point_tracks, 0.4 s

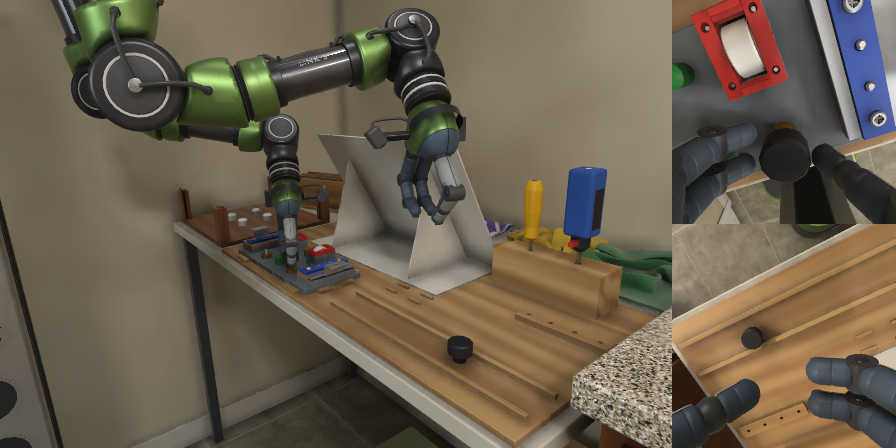R 126 -6 608, 5 96 27, -25 -25 93, 28, tips 0 -23 130, 12 22 131, -12 22 131. L -91 60 914, 4 96 28, 17 27 -95, 38, tips 0 28 145, 12 -27 146, -12 -27 146. Base. Camera 366, -5 -96 -28
0: (430.0, 127.5, 0.576)
1: (437.5, 223.0, 0.586)
2: (421.5, 214.4, 0.631)
3: (0.000, -0.023, 0.130)
4: (0.012, 0.022, 0.131)
5: (-0.012, 0.022, 0.131)
10: (285.6, 194.8, 0.880)
11: (290.7, 257.8, 0.887)
12: (288.6, 248.2, 0.941)
13: (0.000, 0.028, 0.145)
14: (0.012, -0.027, 0.146)
15: (-0.012, -0.027, 0.146)
base: (0.000, 0.000, 0.000)

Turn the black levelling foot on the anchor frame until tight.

0: (429.9, 127.4, 0.576)
1: (437.4, 223.0, 0.586)
2: (421.5, 214.3, 0.631)
3: (0.000, -0.023, 0.129)
10: (284.6, 194.6, 0.880)
11: (301.0, 254.6, 0.901)
12: (276.8, 251.1, 0.926)
13: (0.000, 0.027, 0.145)
